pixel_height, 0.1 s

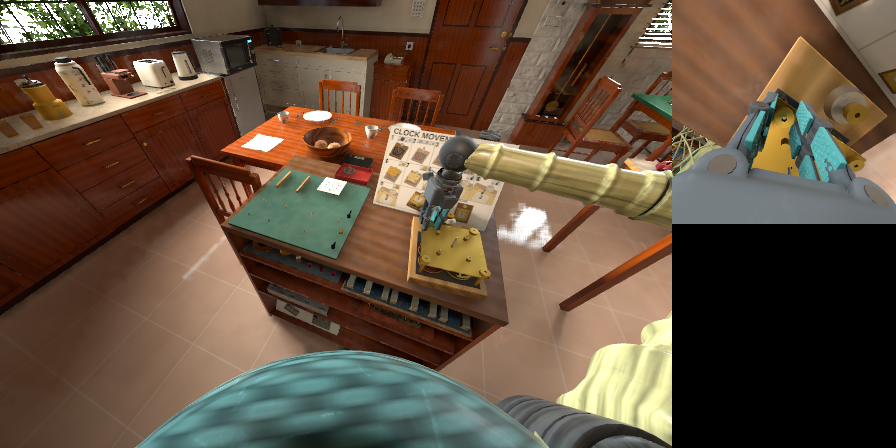R 301 504 507, 0 100 -1, 100 0 5, 28. Base. Camera 607, 0 71 70, 100 0 0

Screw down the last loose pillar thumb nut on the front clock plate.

R429220103500479500484 B500500500
